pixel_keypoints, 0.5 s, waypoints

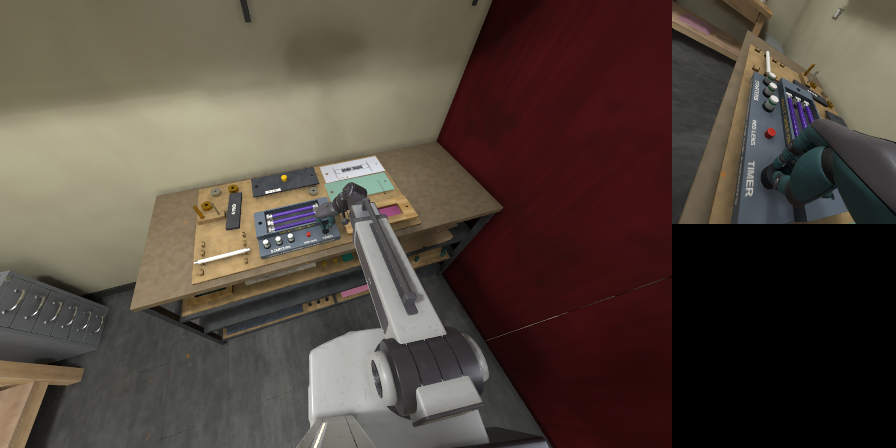R -45 11 944, 1 61 79, -97 -17 15, 1, tips 15 40 121, 23 56 122, 6 56 122, -9 31 78, -18 32 70. Base. Camera 1658, 0 -60 -80

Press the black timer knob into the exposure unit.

R488479518493508515485506517t500498501i500500500m500501501r500500499l500500500 B500500500
